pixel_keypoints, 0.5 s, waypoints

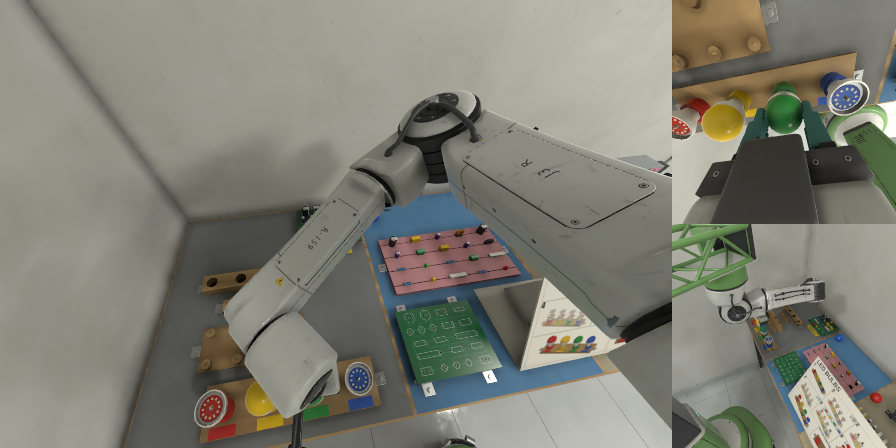R -45 292 431, 0 64 77, 99 -12 10, 49. Base. Camera 615, 0 -64 -77

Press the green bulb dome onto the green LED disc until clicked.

R467726506451747503497734507 B500500500
